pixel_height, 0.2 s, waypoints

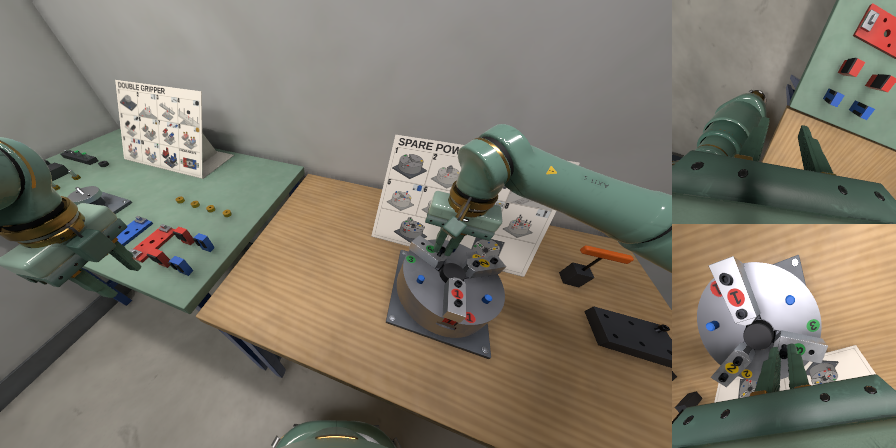R 228 379 292, 0 100 -1, -91 1 42, 12. L -373 342 200, 0 100 -1, 18 1 98, 42. Base. Camera 538, 0 72 69, 100 0 0

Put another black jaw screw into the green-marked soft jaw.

R442248155500500500489 L118276196 B500500500
